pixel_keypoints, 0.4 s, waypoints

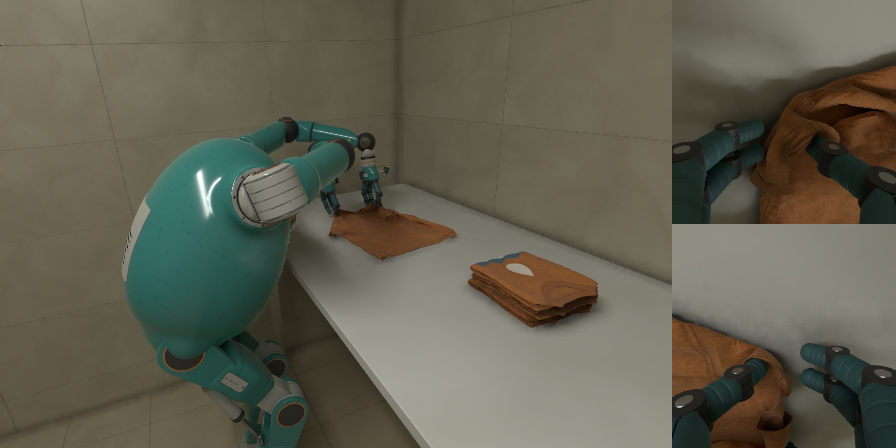R -8 -48 1467, 23 85 47, -40 -36 84, 26, tips 0 -22 146, 12 21 146, -12 21 146. L 146 -77 1505, 15 96 22, 38 15 -91, 32, tips 0 25 146, 12 -24 147, -12 -24 147. Base. Camera 490, -5 -94 -34

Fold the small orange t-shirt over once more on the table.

R488424496497470499493466493t500500500i500500500m500500500 L532410499538458504533457497t500500500i500500500m500500500 B500500500
